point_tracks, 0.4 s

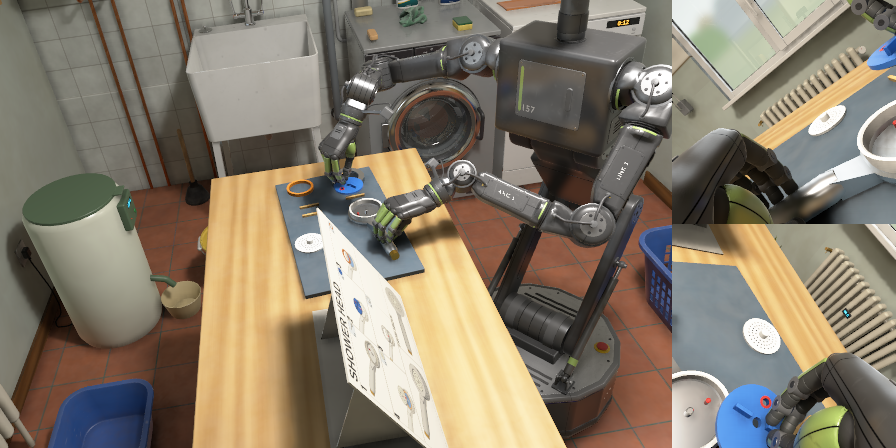R 18 -118 1536, 10 81 58, -73 46 -51, 0, tips 15 40 124, 24 55 125, 6 55 125, -10 43 56, -22 42 51. L 117 25 1432, -38 82 43, 88 18 45, 19, tips 15 -29 124, 22 -63 126, 4 -63 125, -12 -62 121, -27 -58 110. Base. Camera 1766, -10 -81 -58
0: (337.4, 134.3, 1.466)
1: (344.8, 174.9, 1.541)
2: (339.1, 178.2, 1.531)
3: (0.015, 0.040, 0.124)
4: (0.024, 0.055, 0.125)
5: (0.006, 0.055, 0.125)
6: (-0.010, 0.043, 0.056)
7: (-0.022, 0.042, 0.051)
10: (406.5, 190.8, 1.381)
11: (391.3, 234.9, 1.440)
12: (377.5, 232.1, 1.423)
13: (0.015, -0.029, 0.124)
14: (0.022, -0.063, 0.126)
15: (0.004, -0.063, 0.125)
16: (-0.012, -0.062, 0.121)
17: (-0.027, -0.058, 0.110)
base: (0.000, 0.000, 0.000)

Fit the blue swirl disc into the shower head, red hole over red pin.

0: (348.5, 133.1, 1.470)
1: (356.1, 174.3, 1.542)
2: (348.9, 176.3, 1.537)
3: (0.016, 0.051, 0.120)
4: (0.022, 0.050, 0.123)
5: (0.006, 0.050, 0.123)
7: (-0.021, 0.041, 0.052)
10: (406.4, 191.7, 1.382)
11: (388.8, 235.2, 1.438)
12: (380.3, 233.5, 1.428)
13: (0.018, -0.055, 0.114)
14: (0.021, -0.046, 0.119)
15: (0.004, -0.054, 0.122)
16: (-0.012, -0.059, 0.121)
